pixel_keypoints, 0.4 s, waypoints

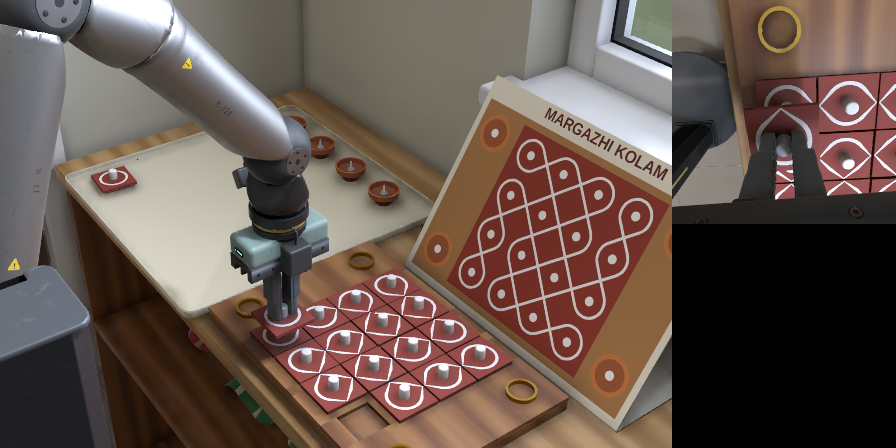R -66 102 1217, 0 83 56, 81 -33 49, 12. Camera 851, 0 -83 -56

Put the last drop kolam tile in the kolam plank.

R506581425499710431513700426
